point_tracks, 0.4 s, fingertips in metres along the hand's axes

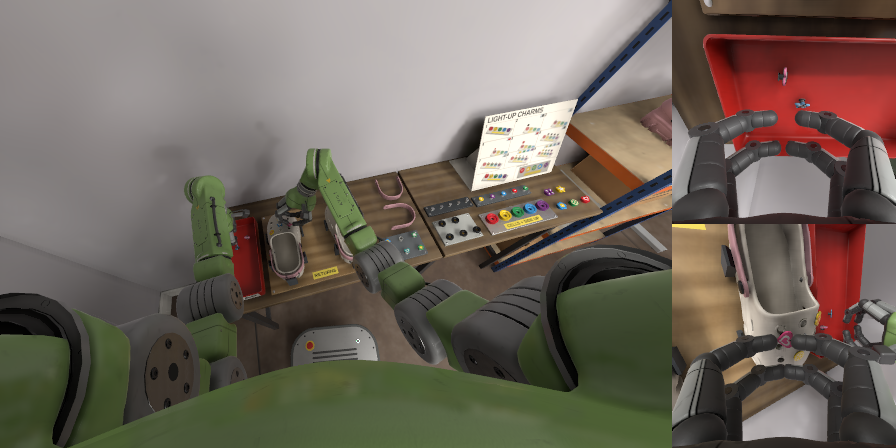R -160 -12 767, -46 59 66, -87 -14 -48, 13, tips 19 -14 131, 18 15 131, -18 6 131, -18 -6 131. L -384 43 811, -14 52 84, 26 84 -48, 16, tips 19 18 131, 18 -14 130, -18 -10 130, -18 10 130. Base. Head -5 60. Camera 778, 0 -50 -87
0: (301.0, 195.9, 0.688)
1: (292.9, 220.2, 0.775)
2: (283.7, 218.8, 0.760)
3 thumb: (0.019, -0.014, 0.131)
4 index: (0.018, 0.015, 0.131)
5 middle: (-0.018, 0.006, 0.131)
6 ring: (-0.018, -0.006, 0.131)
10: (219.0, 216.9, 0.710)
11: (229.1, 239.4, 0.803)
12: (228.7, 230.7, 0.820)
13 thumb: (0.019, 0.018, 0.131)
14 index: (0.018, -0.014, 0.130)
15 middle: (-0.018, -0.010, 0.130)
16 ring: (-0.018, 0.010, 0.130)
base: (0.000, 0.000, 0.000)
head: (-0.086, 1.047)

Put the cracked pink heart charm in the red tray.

0: (301.3, 196.6, 0.691)
1: (291.3, 220.4, 0.775)
2: (285.7, 219.5, 0.765)
3 thumb: (0.018, -0.002, 0.124)
4 index: (0.022, -0.002, 0.121)
5 middle: (-0.018, -0.010, 0.120)
6 ring: (-0.018, 0.010, 0.120)
10: (213.9, 207.8, 0.657)
11: (225.4, 233.8, 0.748)
12: (225.0, 223.3, 0.768)
13 thumb: (0.019, 0.019, 0.131)
14 index: (0.018, -0.019, 0.130)
15 middle: (-0.018, -0.019, 0.131)
16 ring: (-0.018, 0.019, 0.131)
head: (-0.083, 1.046)
